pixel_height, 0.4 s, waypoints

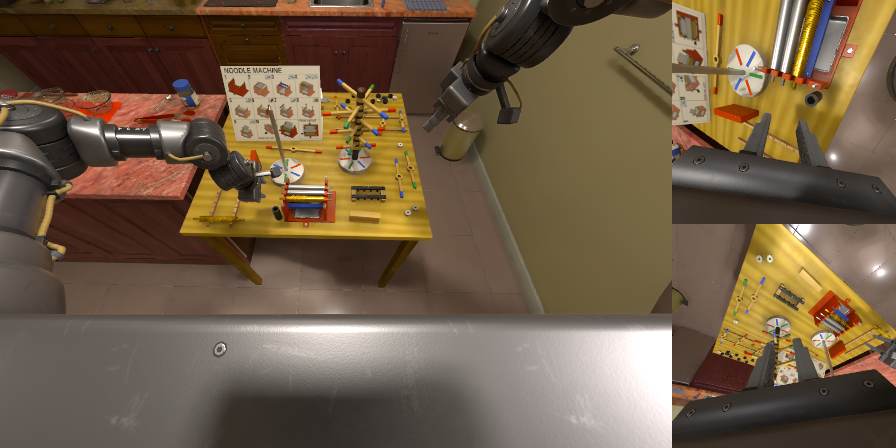R 222 322 451, -18 92 35, -71 12 -70, 26. L -241 576 464, 2 89 46, -2 46 -89, 36. Base. Head 0 60. Camera 753, 0 87 50, 100 0 0

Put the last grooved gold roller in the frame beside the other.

R433121430 L215199141459500501500 B500500500 E500500
